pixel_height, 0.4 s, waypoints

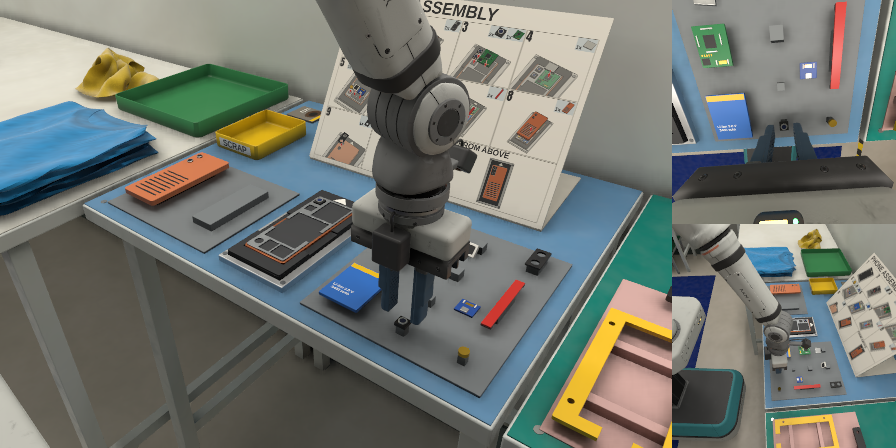R 67 409 468, -1 100 -1, 80 0 -60, 26. Base. Camera 450, -1 54 84, 100 2 0

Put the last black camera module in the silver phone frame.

R403313027 B500500500
